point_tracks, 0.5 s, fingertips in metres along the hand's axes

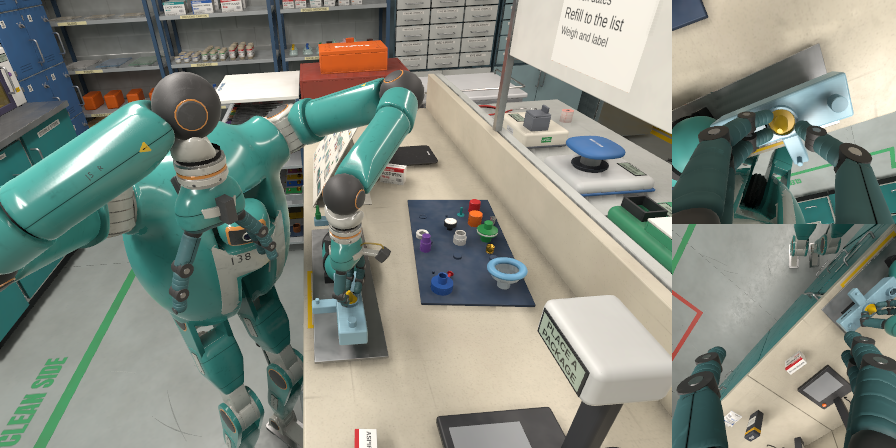R -153 68 587, 4 84 54, 66 -43 61, 126, tips 0 -75 146, 12 74 147, -12 74 147. L 26 140 856, 6 82 58, -37 55 -75, 23, tips 0 21 145, 12 -20 147, -12 -19 147. Base. Camera 694, -5 -84 -54
0: (207.7, 197.0, 0.522)
1: (179.1, 300.5, 0.542)
2: (265.4, 247.5, 0.632)
3 thumb: (0.000, -0.075, 0.146)
4 index: (0.012, 0.074, 0.147)
5 middle: (-0.012, 0.074, 0.147)
10: (345.3, 245.7, 0.787)
11: (344.0, 299.2, 0.840)
12: (351.4, 284.9, 0.872)
13 thumb: (0.000, 0.021, 0.145)
14 index: (0.012, -0.020, 0.147)
15 middle: (-0.012, -0.019, 0.147)
base: (0.000, 0.000, 0.000)

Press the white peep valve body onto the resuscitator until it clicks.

0: (207.9, 197.2, 0.522)
1: (179.3, 300.6, 0.542)
2: (265.5, 247.6, 0.632)
10: (346.1, 239.4, 0.783)
11: (344.3, 294.4, 0.834)
12: (352.0, 279.8, 0.868)
13 thumb: (0.000, 0.022, 0.145)
14 index: (0.012, -0.021, 0.147)
15 middle: (-0.012, -0.020, 0.147)
